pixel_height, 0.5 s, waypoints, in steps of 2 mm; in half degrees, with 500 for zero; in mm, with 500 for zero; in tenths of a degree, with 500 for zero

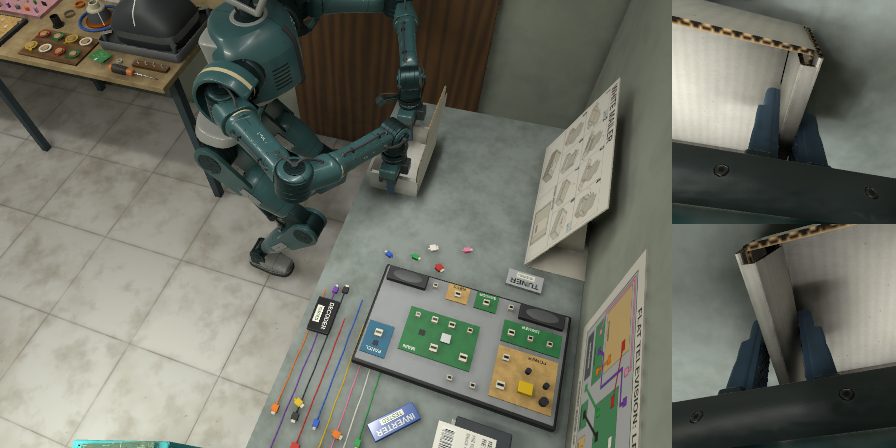R 79 1131 926, 0 100 0, 35 0 94, 24. L 146 1132 1124, 5 100 -4, 36 1 93, 9. Base. Camera 1876, -6 81 58, 100 7 0

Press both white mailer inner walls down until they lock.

R392185374500500500476 L410135369500500498492 B500500500
